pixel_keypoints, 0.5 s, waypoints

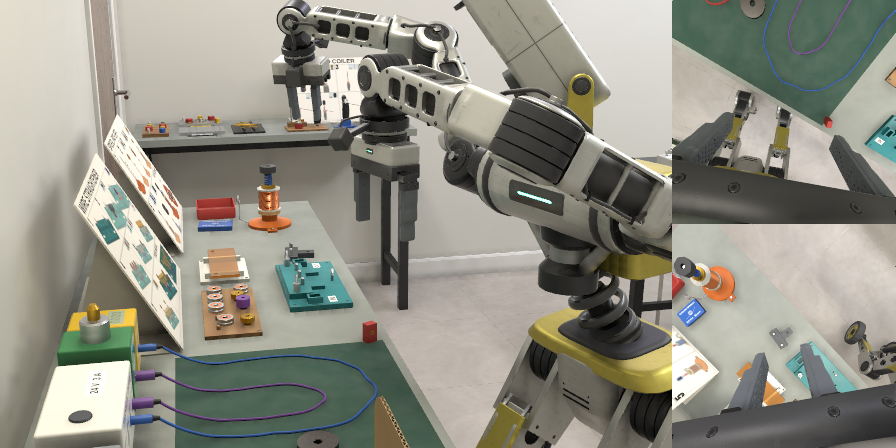R -63 -235 1798, 10 86 50, 94 9 -34, 38. L 69 -3 1220, 1 96 28, -48 -24 84, 110. Base. Camera 1413, -1 -96 -28

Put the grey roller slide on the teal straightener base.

R462317523460393521477401509 L547373500 B500500500
